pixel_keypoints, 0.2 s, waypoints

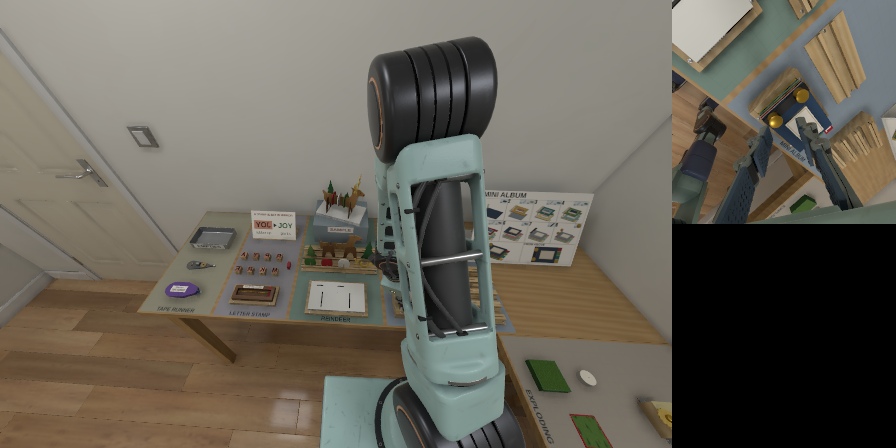R 225 225 716, 37 57 73, 43 -80 41, 38. Base. Camera 785, 0 -71 -71

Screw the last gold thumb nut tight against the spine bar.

R566581500570617493568591509
